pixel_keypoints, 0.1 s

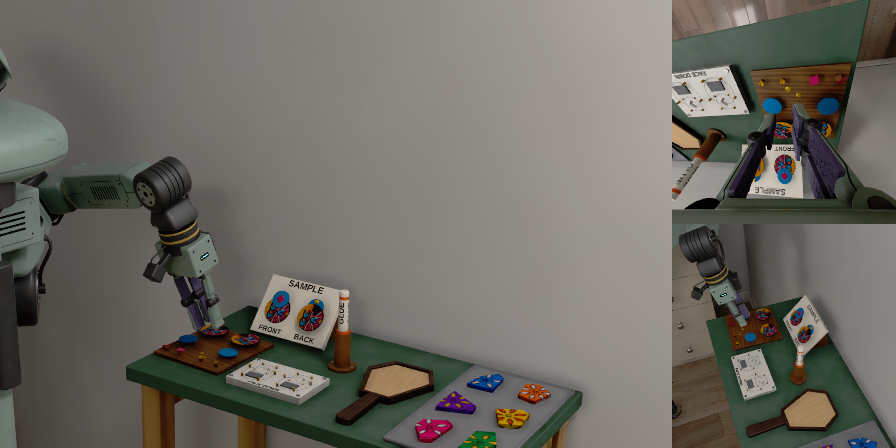R -210 152 1839, 25 87 42, -75 -10 65, 21. Camera 757, 3 -96 -29

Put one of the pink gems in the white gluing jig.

R347545504371645503353640500
